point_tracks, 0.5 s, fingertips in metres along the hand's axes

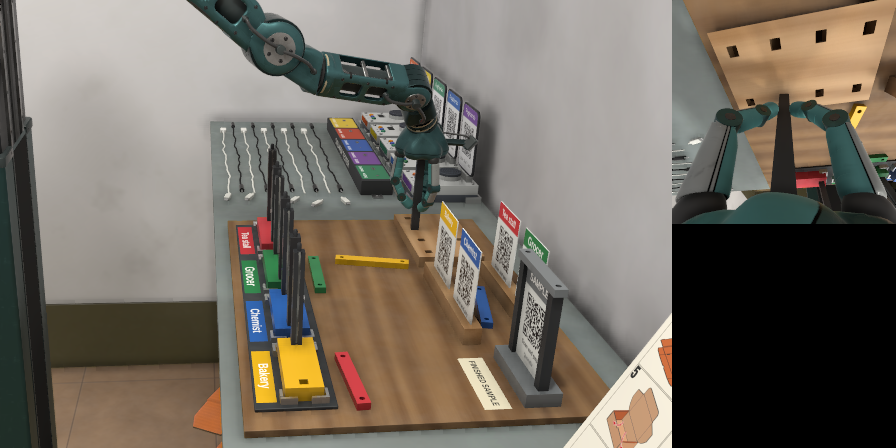R 155 -44 1635, -5 93 36, -50 29 -81, 15, tips 0 -16 153, 14 8 153, -12 7 153. Base. Camera 633, 5 -93 -36
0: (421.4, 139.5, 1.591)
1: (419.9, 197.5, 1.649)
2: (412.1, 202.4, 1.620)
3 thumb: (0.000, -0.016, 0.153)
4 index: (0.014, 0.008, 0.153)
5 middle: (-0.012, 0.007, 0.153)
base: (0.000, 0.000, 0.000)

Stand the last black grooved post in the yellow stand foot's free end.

0: (421.2, 127.2, 1.569)
1: (417.7, 187.5, 1.620)
2: (413.3, 190.2, 1.604)
3 thumb: (0.000, 0.002, 0.144)
4 index: (-0.005, -0.003, 0.140)
5 middle: (0.007, -0.004, 0.140)
